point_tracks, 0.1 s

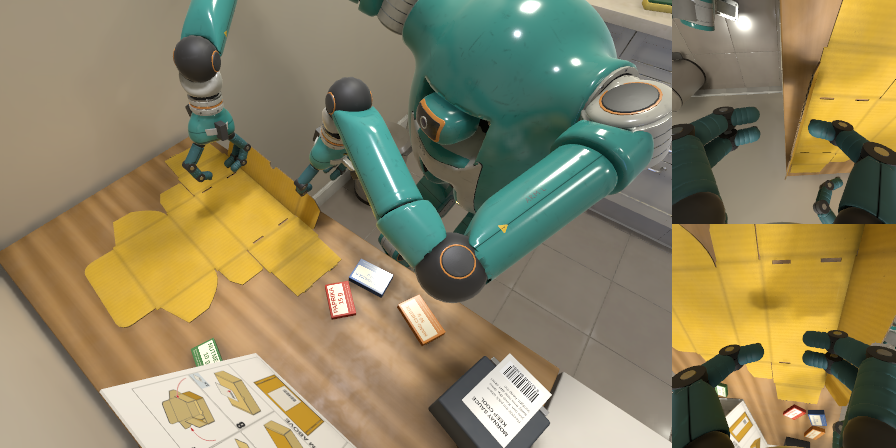R -244 -107 766, -5 72 69, 69 -48 55, 38, tips 0 -29 129, 12 26 131, -12 26 131. L -38 -89 772, -25 45 86, -69 54 -48, 48, tips 0 33 129, 12 -32 130, -12 -32 131. Base. Camera 655, 1 -60 -80
0: (209.4, 121.0, 0.683)
1: (208.1, 178.4, 0.750)
2: (231.7, 167.5, 0.782)
3: (0.000, -0.029, 0.129)
4: (0.012, 0.026, 0.131)
5: (-0.012, 0.026, 0.131)
10: (330.8, 145.9, 0.669)
11: (306.0, 189.2, 0.756)
12: (328.5, 173.9, 0.789)
13: (0.000, 0.033, 0.129)
14: (0.012, -0.032, 0.130)
15: (-0.012, -0.032, 0.131)
base: (0.000, 0.000, 0.000)

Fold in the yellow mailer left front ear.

0: (236.8, 114.9, 0.711)
1: (230.7, 170.9, 0.774)
2: (252.0, 162.2, 0.807)
3: (0.000, -0.032, 0.132)
4: (0.012, 0.023, 0.130)
5: (-0.012, 0.022, 0.130)
10: (344.0, 149.0, 0.671)
11: (318.0, 191.3, 0.759)
12: (340.3, 175.8, 0.791)
14: (0.012, -0.031, 0.131)
15: (-0.012, -0.033, 0.130)
